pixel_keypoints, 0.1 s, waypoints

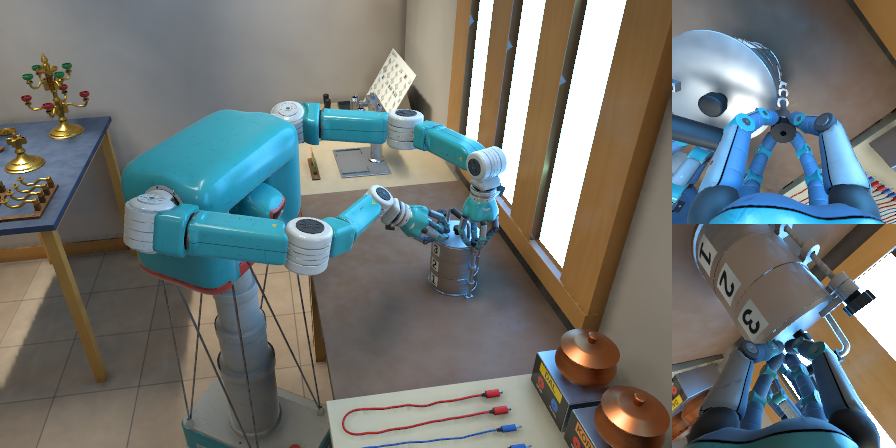R 275 24 1440, 85 34 41, 49 -79 -36, 7, tips 0 -10 123, 10 0 123, 0 10 123, -10 0 124. L 351 41 1398, 3 84 54, 100 -4 1, 22, tips 0 17 124, 18 0 124, 0 -19 125, -18 0 125. Base. Camera 1761, -3 -84 -54

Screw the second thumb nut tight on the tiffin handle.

R568491502600525505609505500t500484505i500500500m500500500r501500500 L644462501643524501633525501t500476480i464500468m500537467r536500468 B501500500
